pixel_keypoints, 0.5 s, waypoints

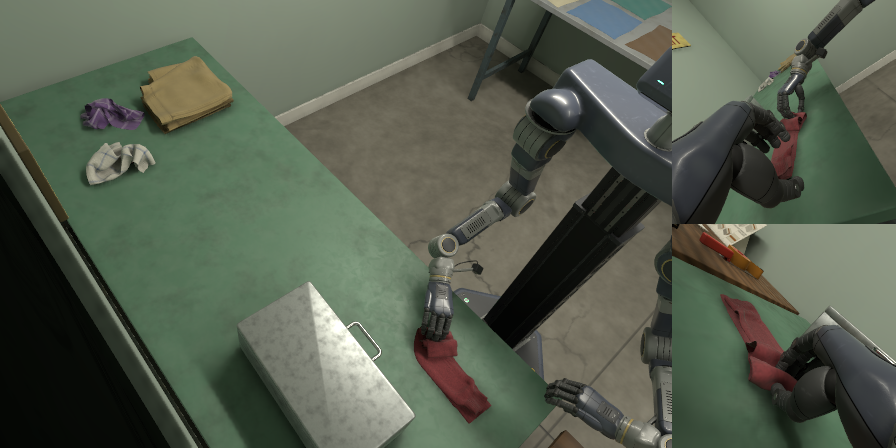R 279 298 1331, -14 90 40, -5 40 -92, 14, tips 16 37 121, 21 64 123, 4 67 124, -12 66 122, -28 68 109. L 536 415 1152, -42 23 88, 58 81 7, 45, tips 15 -17 124, 21 -77 125, 4 -77 125, -13 -77 121, -28 -79 109. Base. Camera 2041, 10 -59 -80

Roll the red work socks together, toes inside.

R610608500599660496600667503t500506499i500495500m500495500r500494500l500494500 L768765500729772500716744500t500500500i500500500m500500500r500500500l500500500
